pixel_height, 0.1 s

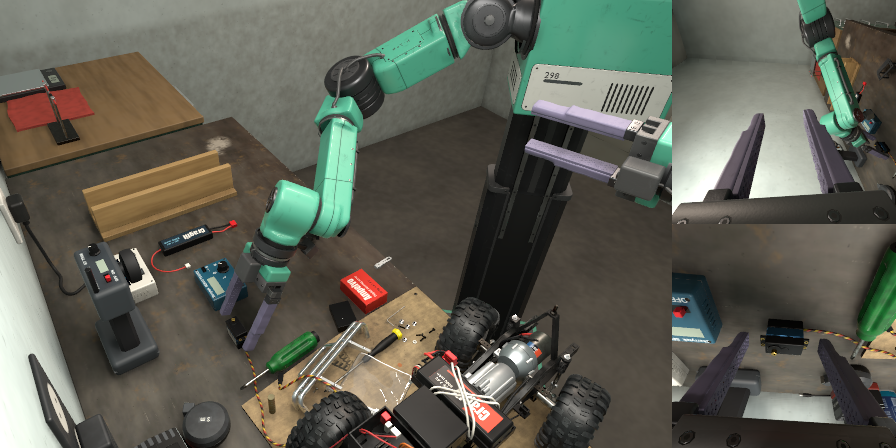R -145 665 536, -39 88 -27, 56 0 -83, 76. L 243 285 520, -75 5 66, 14 99 8, 42. Camera 699, 2 64 77, 100 -2 0

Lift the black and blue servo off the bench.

R237324035500500500461 L540128415
